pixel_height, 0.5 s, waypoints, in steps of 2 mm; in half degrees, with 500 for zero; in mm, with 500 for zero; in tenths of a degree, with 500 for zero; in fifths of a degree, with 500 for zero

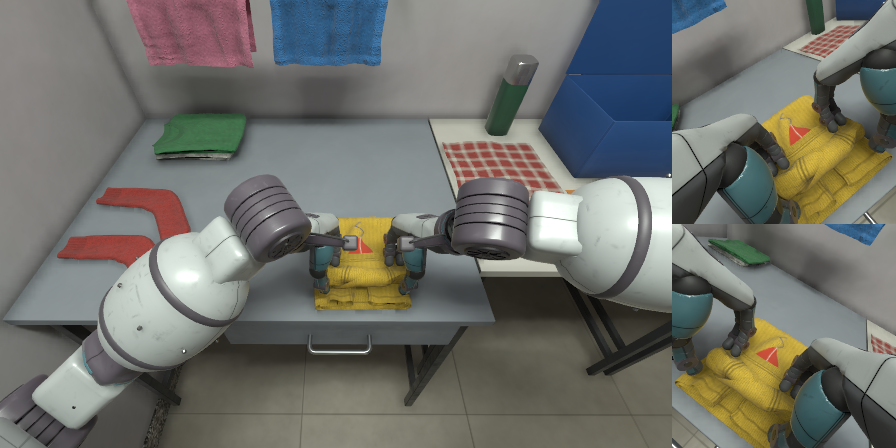R 120 524 340, -12 98 -16, -16 14 98, 48, tips 21 25 153, 30 94 154, 6 94 154. L -16 526 343, 12 98 -16, -17 -14 -98, 46, tips 21 -25 153, 30 -91 155, 6 -91 155. Base. Head 0 49. Camera 1353, 0 75 66, 100 0 0

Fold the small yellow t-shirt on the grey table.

R401285415489500500497t500500500i500498500m500497500 L326283414489500500499t500499500i500501500m500501500 B500500500
